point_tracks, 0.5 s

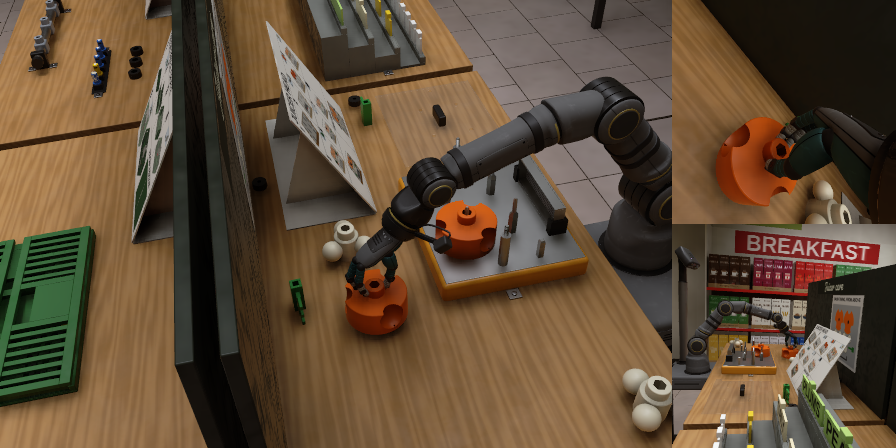R 67 107 1174, 8 74 67, -96 24 -15, 26, tips 12 20 104, 18 58 106, 3 59 105. Base. Camera 949, -8 -74 -67
0: (370.9, 234.5, 1.093)
1: (386.5, 281.5, 1.177)
2: (361.2, 288.3, 1.170)
3: (0.012, 0.020, 0.104)
4: (0.018, 0.058, 0.106)
5: (0.003, 0.059, 0.105)
base: (0.000, 0.000, 0.000)

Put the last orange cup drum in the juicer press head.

0: (379.7, 161.2, 1.127)
1: (390.0, 212.7, 1.211)
2: (373.8, 217.5, 1.205)
3: (0.014, 0.038, 0.099)
4: (0.017, 0.046, 0.102)
5: (0.004, 0.053, 0.103)
